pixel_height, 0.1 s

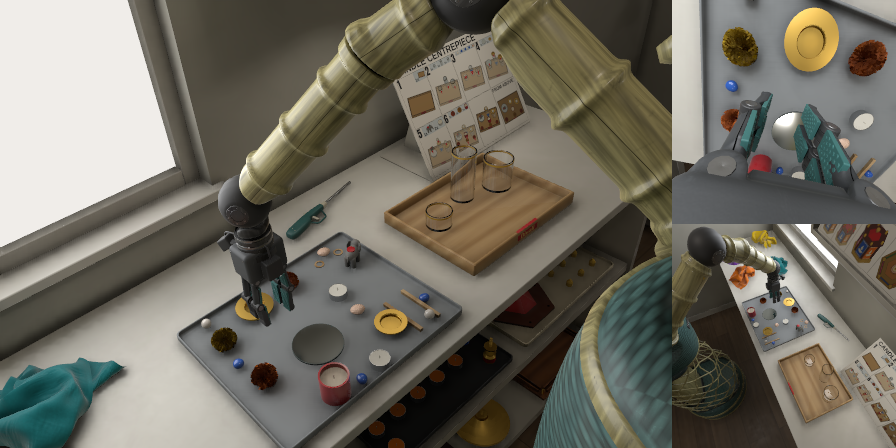R -186 781 786, 3 100 -3, 75 -1 66, 41. Base. Camera 876, -5 61 79, 100 8 0

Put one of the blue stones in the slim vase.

R249322085501500502500 B500500500
